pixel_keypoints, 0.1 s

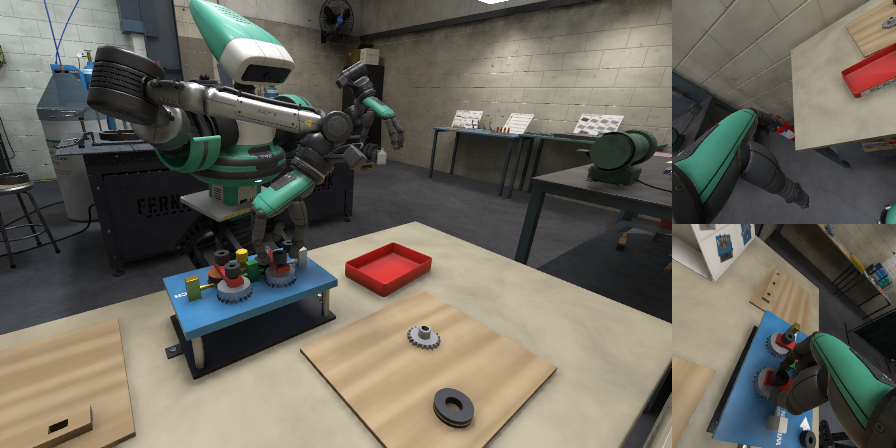R -94 50 543, -3 93 37, -89 14 -43, 17, tips 15 24 124, 15 70 125, 6 43 74, -10 40 66, -22 39 59. L 130 -245 996, -2 93 36, -83 -22 51, 96, tips 15 12 123, 21 -106 124, 4 -106 125, -13 -107 122, -28 -104 102. Base. Camera 383, 3 -93 -36

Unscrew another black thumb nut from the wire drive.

R440438500452540498433546502t500502500i500497500m500500500r500500499l501500500 L544316500 B500500500
